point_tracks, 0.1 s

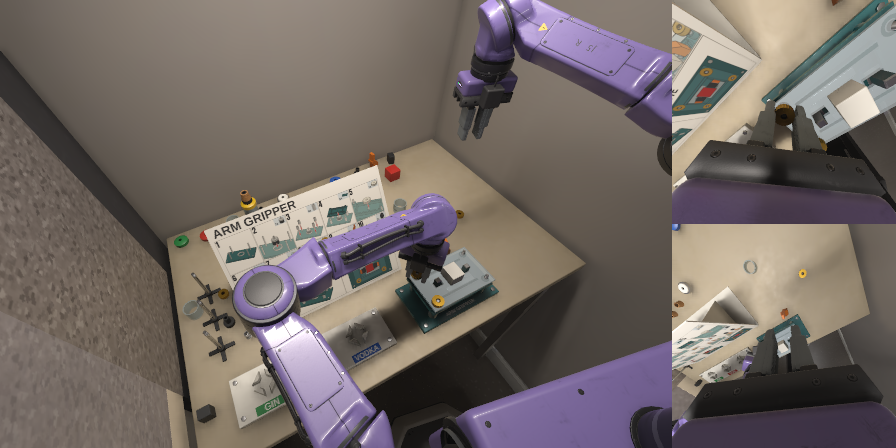R 288 -198 656, 7 64 77, 99 -10 0, 21. L 197 120 740, 6 64 77, 90 30 -32, 26. Base. Camera 747, -7 -64 -77
0: (486.8, 73.9, 0.564)
1: (459.7, 131.5, 0.656)
2: (478.8, 129.5, 0.656)
10: (424.1, 243.2, 0.648)
11: (425.8, 275.8, 0.733)
12: (406.9, 269.1, 0.748)
base: (0.000, 0.000, 0.000)

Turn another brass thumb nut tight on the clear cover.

0: (486.7, 73.8, 0.564)
1: (459.6, 131.5, 0.656)
2: (478.8, 129.5, 0.655)
10: (424.1, 243.0, 0.648)
11: (419.0, 275.3, 0.734)
12: (413.6, 269.1, 0.746)
